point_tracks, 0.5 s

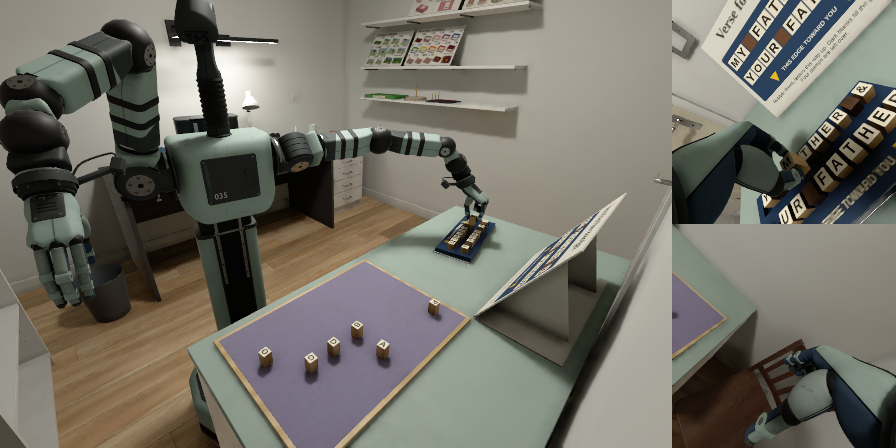R -349 72 438, 1 89 45, 52 38 -76, 81, tips 13 -10 103, 18 89 104, 3 90 105, -11 90 102. L 482 -21 1096, 0 89 45, -78 -28 55, 8, tips 13 -25 104, 13 -52 105, 6 -38 53, -8 -36 47. Base. Camera 561, -1 -89 -45
0: (50.4, 194.3, 0.384)
1: (89.1, 257.4, 0.477)
2: (82.5, 294.1, 0.400)
3: (0.013, -0.010, 0.103)
4: (0.018, 0.089, 0.104)
5: (0.003, 0.090, 0.105)
6: (-0.011, 0.090, 0.102)
10: (479.7, 184.4, 1.042)
11: (468.5, 215.8, 1.103)
12: (476.7, 218.0, 1.088)
13: (0.013, -0.025, 0.104)
14: (0.013, -0.052, 0.105)
15: (0.006, -0.038, 0.053)
16: (-0.008, -0.036, 0.047)
base: (0.000, 0.000, 0.000)

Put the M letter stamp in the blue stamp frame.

0: (46.9, 195.9, 0.383)
1: (86.6, 258.8, 0.475)
2: (79.6, 296.0, 0.398)
10: (479.3, 184.2, 1.039)
11: (469.4, 216.0, 1.098)
12: (475.2, 217.5, 1.087)
13: (0.014, -0.039, 0.100)
14: (0.015, -0.038, 0.100)
16: (-0.008, -0.035, 0.047)
base: (-0.005, 0.027, 0.000)
